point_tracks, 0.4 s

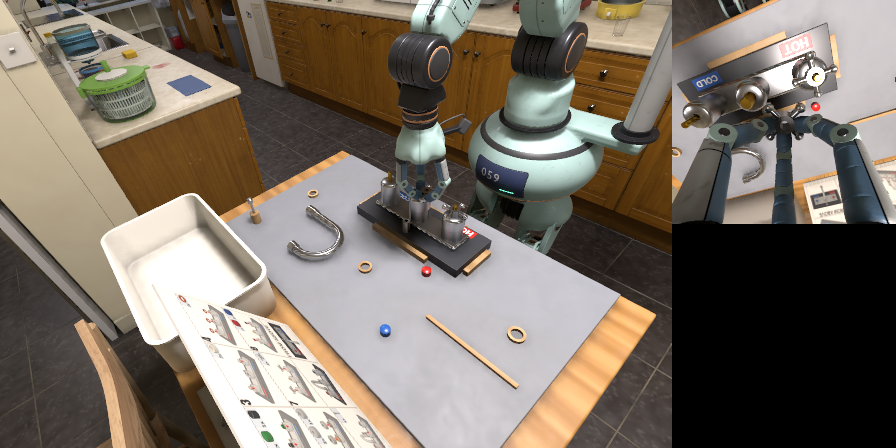R 168 -63 722, 15 75 64, -18 66 -73, 13, tips 0 -18 146, 17 10 146, -4 3 145. Base. Camera 1472, -12 -74 -66
0: (419.2, 136.6, 0.645)
1: (419.5, 186.4, 0.734)
2: (419.4, 196.2, 0.710)
3: (0.000, -0.018, 0.146)
4: (0.017, 0.010, 0.146)
5: (-0.004, 0.003, 0.145)
base: (0.000, 0.000, 0.000)

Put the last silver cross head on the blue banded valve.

0: (391.3, 114.6, 0.701)
1: (396.6, 164.5, 0.785)
2: (393.5, 169.7, 0.772)
3: (0.000, -0.012, 0.143)
4: (0.009, 0.005, 0.142)
5: (0.001, 0.000, 0.142)
